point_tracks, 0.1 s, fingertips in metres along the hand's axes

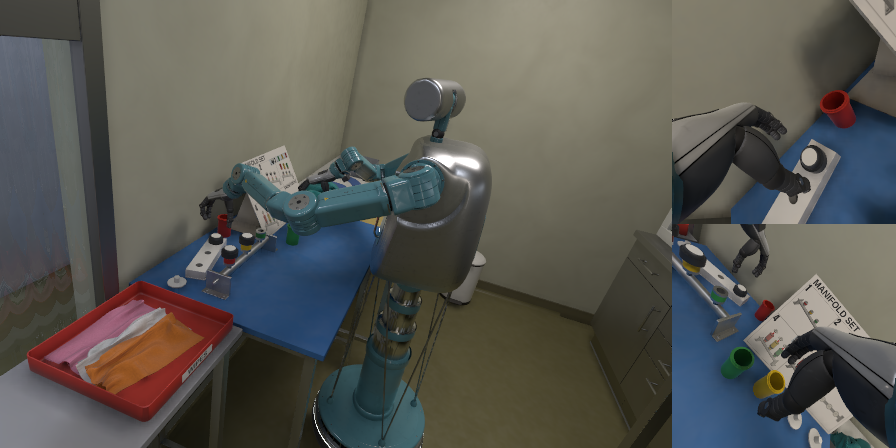R -88 -89 1498, -23 88 42, -96 -27 4, 75, tips 15 2 124, 21 92 125, 4 92 125. L -399 -15 1320, -19 89 42, 89 33 -30, 75, tips 15 -2 125, 21 -92 125, 4 -92 126. Base. Camera 724, 17 -89 -41
0: (318.5, 170.7, 1.448)
1: (323.9, 203.2, 1.496)
2: (300.2, 196.7, 1.500)
3 thumb: (0.015, 0.002, 0.124)
4 index: (0.021, 0.092, 0.125)
5 middle: (0.004, 0.092, 0.125)
10: (219.3, 185.9, 1.269)
11: (228.5, 223.4, 1.306)
12: (206.1, 214.1, 1.335)
13 thumb: (0.015, -0.002, 0.125)
14 index: (0.021, -0.092, 0.125)
15 middle: (0.004, -0.092, 0.126)
base: (0.000, 0.000, 0.000)

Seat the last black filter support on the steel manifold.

0: (318.5, 170.7, 1.447)
1: (323.9, 203.2, 1.496)
2: (300.2, 196.7, 1.499)
10: (217.7, 189.1, 1.281)
11: (226.4, 226.4, 1.316)
12: (204.5, 216.9, 1.346)
13 thumb: (0.015, -0.001, 0.125)
